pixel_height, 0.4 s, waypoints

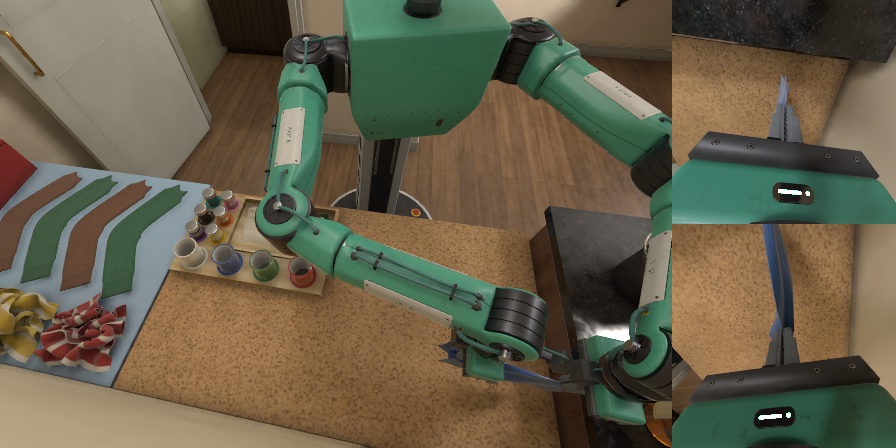R 220 631 105, 1 100 0, -24 0 -97, 2. L 395 633 52, 0 100 0, -24 0 -97, 2. Base. Camera 817, -2 85 53, 100 3 0

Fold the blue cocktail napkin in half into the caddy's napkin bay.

R463352185500500500498 L569384183500500500498 B495501488
